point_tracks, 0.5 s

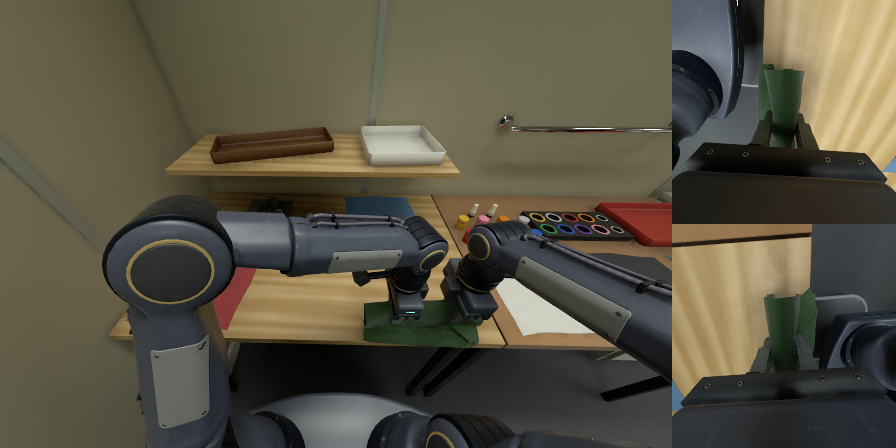R 259 196 507, 0 74 67, 1 67 -74, 29. L 131 197 506, 0 74 67, 0 -67 74, 30. Base. Head 0 42. Camera 549, 0 -74 -67
0: (471.4, 279.3, 0.426)
1: (445.5, 299.6, 0.525)
2: (453.9, 320.5, 0.489)
10: (403.7, 279.5, 0.426)
11: (390.9, 299.9, 0.524)
12: (395.1, 321.0, 0.487)
base: (0.000, 0.000, 0.000)
head: (-0.001, 0.735)

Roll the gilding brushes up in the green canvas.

0: (462.9, 274.8, 0.454)
1: (440.3, 295.5, 0.552)
2: (447.2, 313.3, 0.518)
10: (399.2, 275.1, 0.453)
11: (388.0, 295.9, 0.550)
12: (391.5, 314.0, 0.516)
head: (-0.001, 0.736)
